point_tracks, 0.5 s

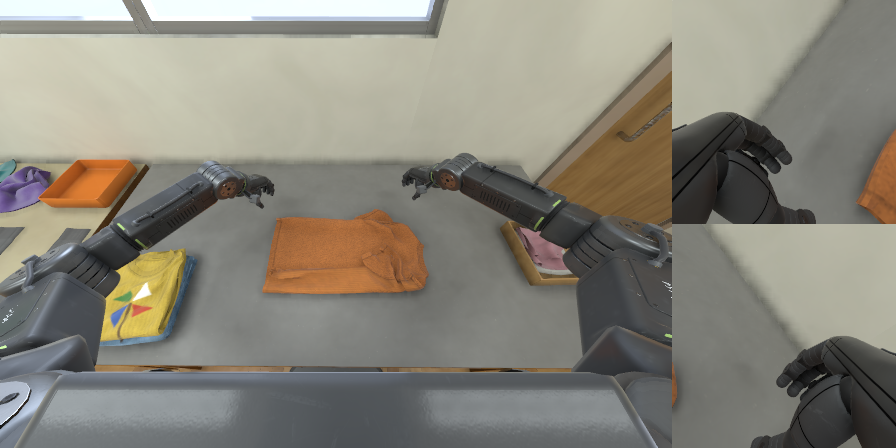R 240 -110 726, -4 51 86, -32 -82 47, 46, tips 13 10 105, 18 68 105, 3 68 105, -11 69 102, -23 70 92. L -222 -79 708, 2 54 84, -35 80 -50, 42, tips 13 -12 105, 18 -67 105, 3 -68 105, -11 -68 102, -23 -70 92. Base. Head 0 54. Camera 1405, 0 -58 -82
0: (423.0, 161.5, 0.622)
1: (414.1, 196.8, 0.710)
2: (404.4, 181.6, 0.741)
3: (0.013, 0.010, 0.105)
4: (0.018, 0.068, 0.105)
5: (0.003, 0.068, 0.105)
6: (-0.011, 0.069, 0.102)
7: (-0.023, 0.070, 0.092)
10: (252.2, 170.0, 0.607)
11: (259.8, 205.4, 0.693)
12: (269.7, 190.8, 0.724)
13: (0.013, -0.012, 0.105)
14: (0.018, -0.067, 0.105)
15: (0.003, -0.068, 0.105)
16: (-0.011, -0.068, 0.102)
17: (-0.023, -0.070, 0.092)
base: (0.000, 0.000, 0.000)
head: (0.001, 0.951)

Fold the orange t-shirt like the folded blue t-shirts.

0: (398.2, 168.2, 0.637)
1: (392.5, 203.5, 0.719)
2: (386.9, 189.3, 0.754)
3: (0.013, 0.011, 0.105)
4: (0.018, 0.066, 0.105)
5: (0.003, 0.067, 0.105)
6: (-0.011, 0.067, 0.102)
7: (-0.023, 0.069, 0.092)
10: (267.0, 179.5, 0.622)
11: (272.8, 214.1, 0.703)
12: (279.6, 200.0, 0.737)
13: (0.013, -0.013, 0.105)
14: (0.018, -0.066, 0.105)
15: (0.003, -0.065, 0.105)
16: (-0.011, -0.066, 0.102)
17: (-0.023, -0.068, 0.092)
